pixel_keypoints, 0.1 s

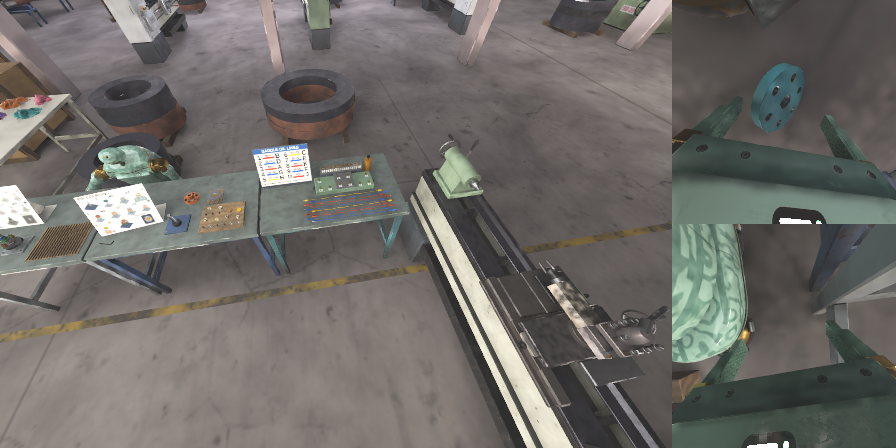R -1980 -64 2374, 41 43 80, 26 79 -55, 110. L -1507 -62 2669, 24 47 85, 88 -47 2, 110. Base. Camera 2230, -2 -57 -82

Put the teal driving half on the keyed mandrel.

R301482500315483500312497500 L366483501
